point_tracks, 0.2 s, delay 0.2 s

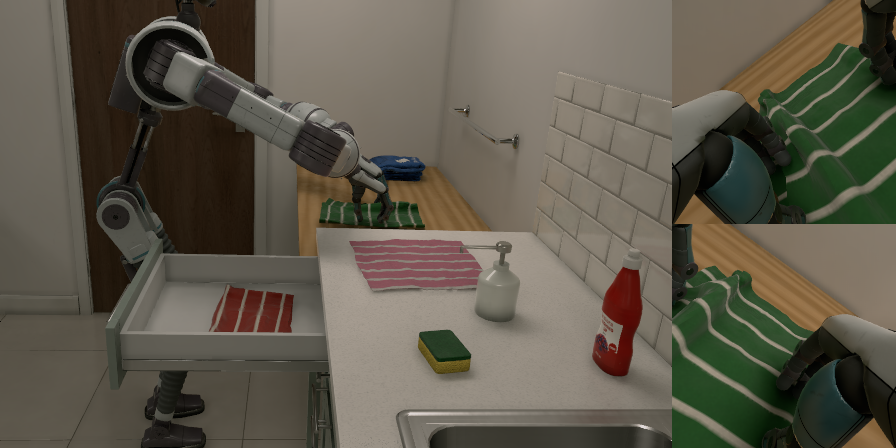R 116 -26 2121, -3 94 33, 100 0 7, 47, tips 21 24 154, 30 92 155, 6 92 154. L 116 -91 2305, -3 96 28, -98 -8 16, 48, tips 22 -24 153, 29 -92 155, 6 -93 155. Base. Camera 1503, 5 -94 -33
0: (371.0, 180.9, 2.081)
1: (359.5, 215.3, 2.118)
2: (379.3, 215.3, 2.123)
3: (0.021, 0.024, 0.154)
4: (0.030, 0.092, 0.155)
5: (0.006, 0.092, 0.154)
10: (368.2, 165.8, 2.271)
11: (357.5, 197.5, 2.310)
12: (376.0, 198.8, 2.299)
13: (0.022, -0.024, 0.153)
14: (0.029, -0.092, 0.155)
15: (0.006, -0.093, 0.155)
base: (0.000, 0.000, 0.000)

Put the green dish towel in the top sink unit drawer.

0: (370.8, 183.9, 2.084)
1: (359.2, 218.2, 2.121)
2: (379.2, 218.3, 2.126)
4: (0.030, 0.091, 0.155)
5: (0.006, 0.092, 0.155)
10: (368.0, 168.7, 2.275)
11: (357.4, 200.3, 2.314)
12: (375.9, 201.6, 2.303)
